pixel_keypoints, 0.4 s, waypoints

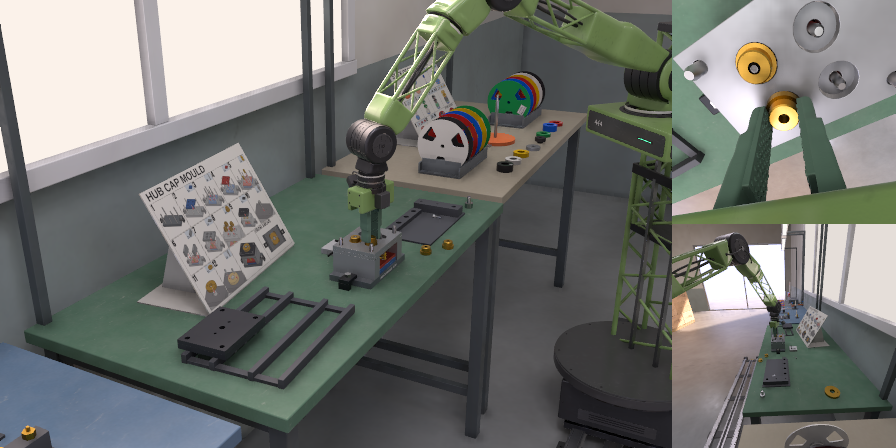R 82 39 1785, 2 93 37, 70 -27 66, 23. Base. Camera 788, -2 -93 -37

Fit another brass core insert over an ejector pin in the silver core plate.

R534456501530529504538525499 B500500500
